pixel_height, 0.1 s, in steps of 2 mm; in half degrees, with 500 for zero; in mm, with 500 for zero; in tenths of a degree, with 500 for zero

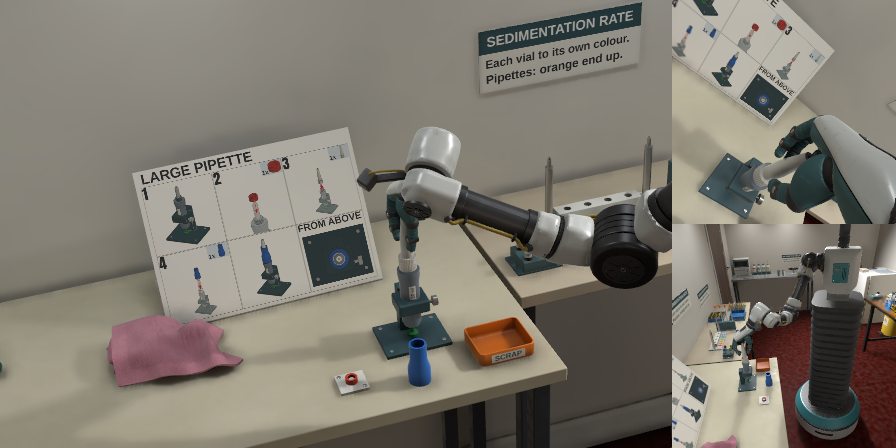R 32 899 1503, -1 100 -1, -29 0 96, 26, tips 15 26 124, 23 68 126, 7 67 125, -10 40 66, -21 40 59. Base. Camera 1910, -5 50 87, 100 10 0

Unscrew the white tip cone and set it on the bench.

R405238505500552498499t500500500i501501500m500500500r500500500l501500499 B500500500
